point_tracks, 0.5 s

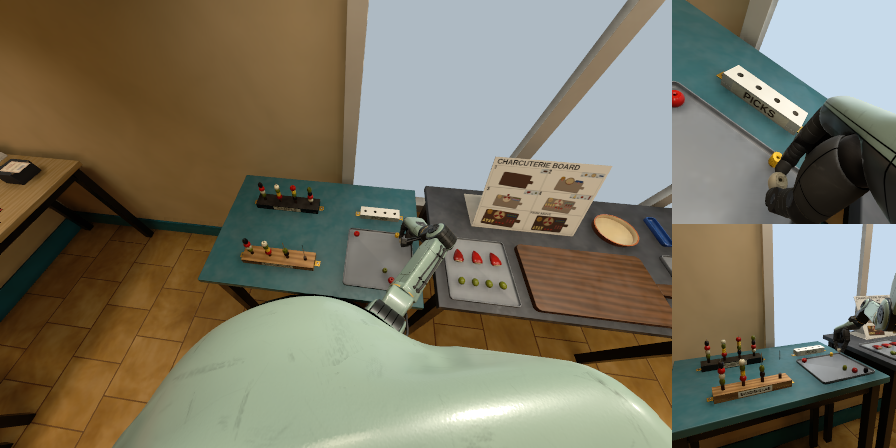R 277 65 999, -13 55 82, 2 -83 56, 7, tips 19 36 148, 21 72 150, 8 53 85, -14 48 75. Base. Camera 927, 0 -56 -83
0: (413.3, 222.6, 0.900)
1: (402.1, 241.3, 0.992)
2: (401.3, 235.8, 1.006)
3: (0.019, 0.036, 0.148)
4: (0.021, 0.072, 0.150)
5: (0.008, 0.053, 0.085)
6: (-0.014, 0.048, 0.075)
base: (0.000, 0.000, 0.000)

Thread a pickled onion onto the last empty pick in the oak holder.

0: (388.9, 216.6, 0.843)
1: (379.7, 237.0, 0.935)
2: (378.6, 232.7, 0.946)
3: (0.021, 0.049, 0.145)
4: (0.023, 0.061, 0.146)
5: (0.008, 0.053, 0.078)
6: (-0.014, 0.050, 0.069)
